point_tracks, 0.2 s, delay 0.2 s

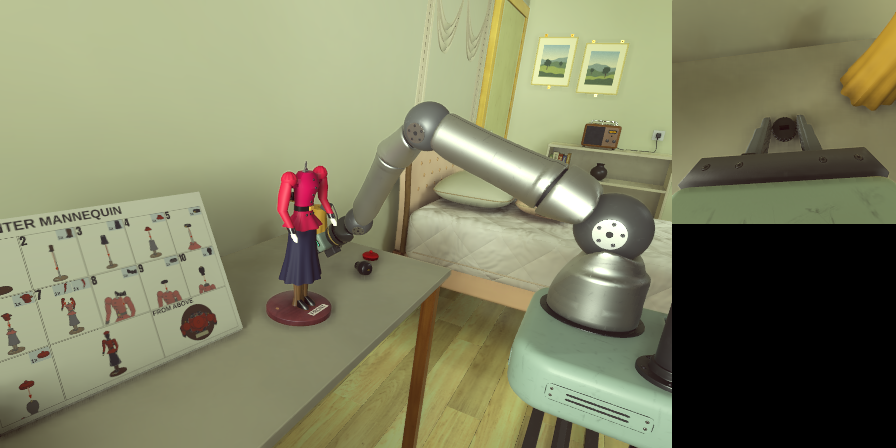R -90 88 1315, -68 43 59, 57 -20 80, 36. Base. Camera 487, 7 -95 -29
0: (332.1, 235.9, 1.244)
1: (299.1, 255.0, 1.293)
2: (310.8, 250.1, 1.338)
base: (0.000, 0.000, 0.000)

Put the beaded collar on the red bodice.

0: (332.3, 232.2, 1.241)
1: (299.8, 251.3, 1.292)
2: (310.5, 247.0, 1.332)
